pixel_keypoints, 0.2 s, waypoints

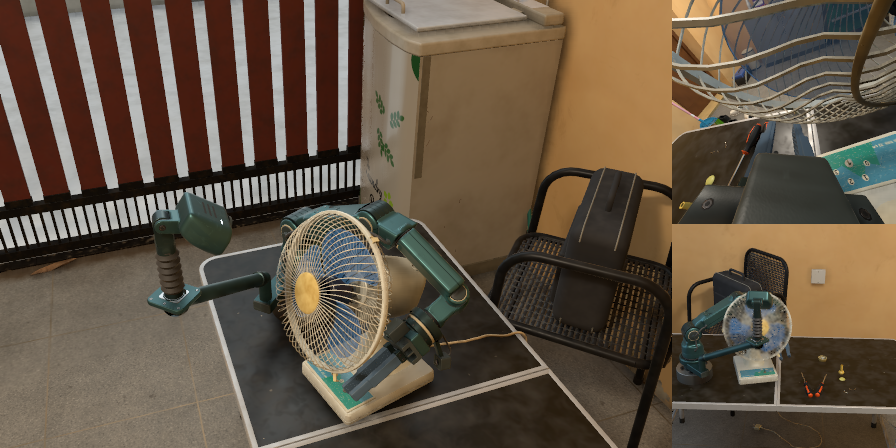R 30 275 1085, -76 63 -19, -33 -11 94, 24. Camera 947, 0 -84 -55

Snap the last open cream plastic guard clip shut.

R564674504513746508505732508
